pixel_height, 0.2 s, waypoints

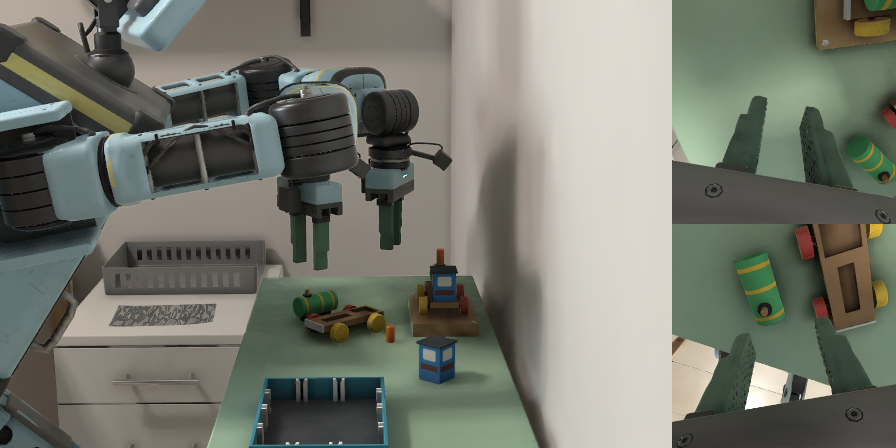R -46 405 1619, -1 100 0, 57 0 -82, 47. L 82 407 1742, 0 100 -1, -37 -1 -93, 27. Base. Camera 509, 0 21 98, 100 2 0

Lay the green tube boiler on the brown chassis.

R310267082500495499500 L389239102500500499500 B500500500
